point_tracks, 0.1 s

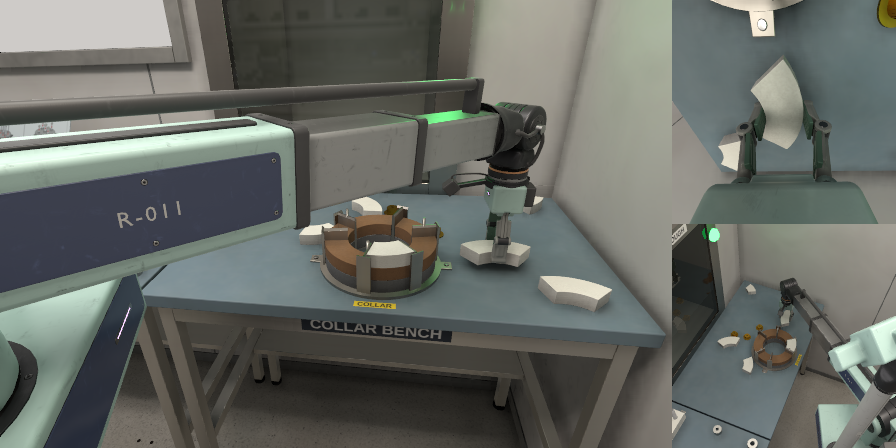R 300 45 733, 4 90 44, 15 -44 88, 45. Base. Camera 1174, -4 -89 -45
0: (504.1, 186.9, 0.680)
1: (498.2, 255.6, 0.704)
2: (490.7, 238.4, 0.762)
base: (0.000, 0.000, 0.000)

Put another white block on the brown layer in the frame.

0: (498.5, 146.0, 0.655)
1: (492.3, 217.2, 0.685)
2: (485.6, 205.2, 0.732)
